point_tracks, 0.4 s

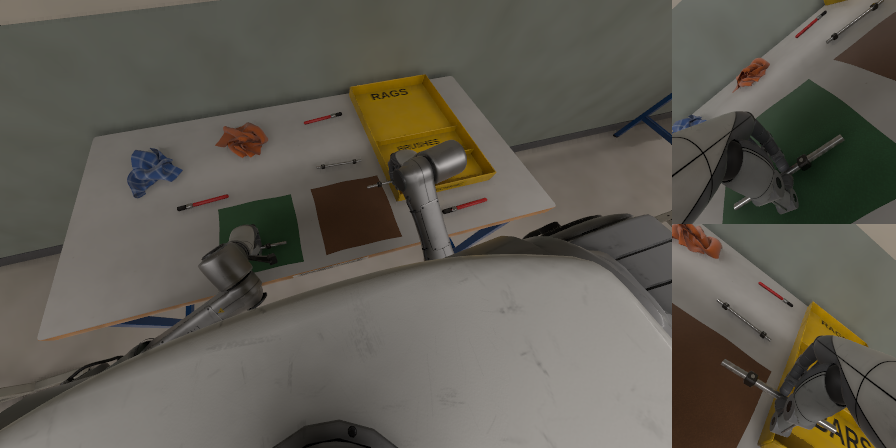R 184 -136 710, -1 43 90, -24 -87 42, 0, tips 18 42 123, 19 61 123, 7 49 68, -11 46 60. L -235 75 684, 0 44 90, 25 87 -42, 0, tips 18 -41 123, 20 -61 124, 7 -48 68, -11 -47 60. Base. Camera 1463, 0 -44 -90
0: (403.8, 153.1, 0.602)
1: (394.2, 182.7, 0.706)
2: (392.0, 177.7, 0.714)
3: (0.018, 0.042, 0.123)
4: (0.019, 0.061, 0.123)
5: (0.007, 0.049, 0.068)
6: (-0.011, 0.046, 0.060)
10: (243.6, 231.7, 0.576)
11: (258.2, 250.6, 0.680)
12: (257.6, 244.6, 0.688)
13: (0.018, -0.041, 0.123)
14: (0.020, -0.061, 0.124)
15: (0.007, -0.048, 0.068)
16: (-0.011, -0.047, 0.060)
base: (0.000, 0.000, 0.000)

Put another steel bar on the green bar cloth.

0: (403.8, 153.1, 0.602)
1: (394.2, 182.7, 0.705)
2: (392.0, 177.7, 0.714)
3: (0.015, 0.048, 0.120)
4: (0.020, 0.055, 0.121)
5: (0.007, 0.048, 0.068)
10: (244.2, 232.8, 0.582)
11: (258.6, 251.4, 0.686)
12: (257.9, 245.4, 0.694)
13: (0.016, -0.046, 0.120)
14: (0.020, -0.056, 0.122)
